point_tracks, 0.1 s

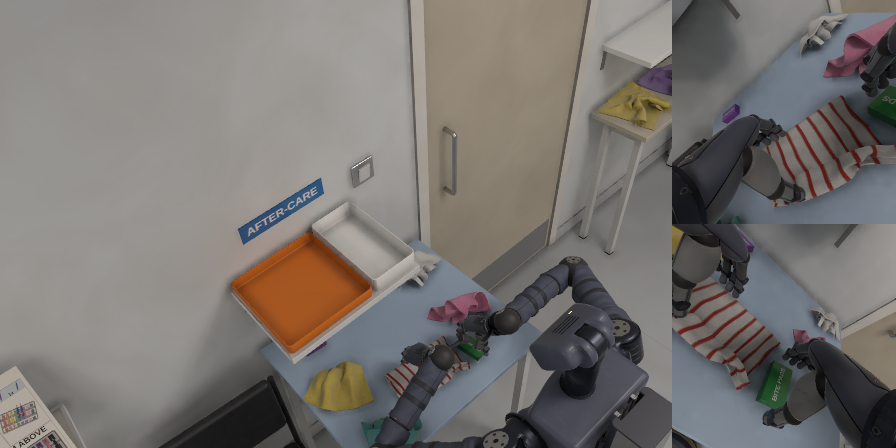R 430 374 1943, 14 71 70, -67 -45 59, 83, tips 15 -2 124, 21 96 125, 4 95 125, -13 96 122, -27 96 106. L 270 440 1907, 14 70 70, 56 53 -64, 83, tips 15 2 125, 21 -95 126, 4 -95 125, -13 -96 121, -28 -96 107. Base. Camera 1763, -13 -69 -71
0: (472.8, 319.5, 1.860)
1: (485.4, 351.8, 1.913)
2: (459.2, 333.3, 1.974)
3: (0.015, -0.002, 0.124)
4: (0.021, 0.096, 0.125)
5: (0.004, 0.095, 0.125)
6: (-0.013, 0.096, 0.122)
7: (-0.027, 0.096, 0.106)
10: (421.1, 344.2, 1.823)
11: (433.9, 377.5, 1.875)
12: (412.3, 355.0, 1.940)
13: (0.015, 0.002, 0.125)
14: (0.021, -0.095, 0.126)
15: (0.004, -0.095, 0.125)
16: (-0.013, -0.096, 0.121)
17: (-0.028, -0.096, 0.107)
base: (0.000, 0.000, 0.000)

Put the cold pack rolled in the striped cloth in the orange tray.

0: (473.2, 317.4, 1.865)
1: (486.4, 350.0, 1.918)
2: (458.0, 330.0, 1.982)
3: (0.015, -0.007, 0.124)
4: (0.021, 0.101, 0.125)
5: (0.004, 0.100, 0.125)
6: (-0.013, 0.101, 0.122)
7: (-0.027, 0.100, 0.104)
10: (420.9, 339.5, 1.835)
11: (433.9, 373.3, 1.885)
12: (411.0, 349.5, 1.954)
13: (0.015, 0.005, 0.125)
14: (0.021, -0.099, 0.126)
15: (0.004, -0.099, 0.125)
16: (-0.013, -0.099, 0.121)
17: (-0.027, -0.099, 0.105)
